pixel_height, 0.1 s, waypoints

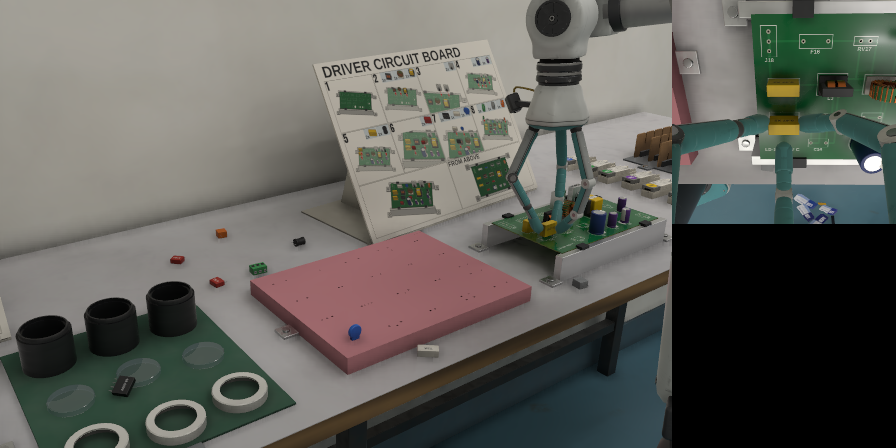R 314 397 948, 5 99 -9, 100 -4 7, 22, tips 0 -20 199, 17 10 199, -11 6 198. Base. Camera 457, 0 38 92, 100 0 0

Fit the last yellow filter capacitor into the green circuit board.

R552224060499500500486t500504498i496494498m500500500 B501500500
